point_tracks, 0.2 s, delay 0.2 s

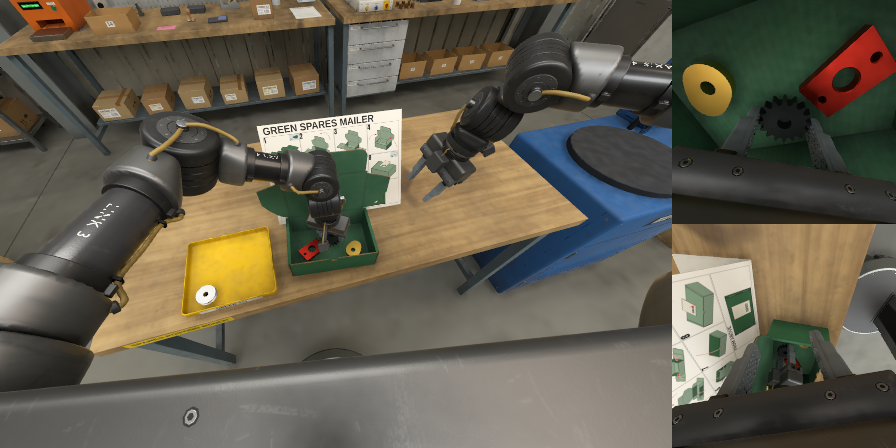R 212 -96 588, -30 47 83, 44 84 -31, 60. L -15 37 732, 6 43 90, -95 -26 19, 54. Base. Head -5 55. Camera 639, 0 -57 -82
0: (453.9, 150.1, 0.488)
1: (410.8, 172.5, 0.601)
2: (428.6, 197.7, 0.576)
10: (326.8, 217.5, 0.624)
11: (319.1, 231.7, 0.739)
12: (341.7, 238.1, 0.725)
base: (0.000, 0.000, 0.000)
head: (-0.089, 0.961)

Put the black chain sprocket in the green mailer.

0: (453.9, 149.9, 0.488)
1: (410.8, 172.4, 0.600)
2: (428.5, 197.6, 0.575)
10: (326.8, 217.5, 0.624)
11: (317.3, 231.1, 0.740)
12: (343.7, 238.7, 0.724)
head: (-0.088, 0.960)
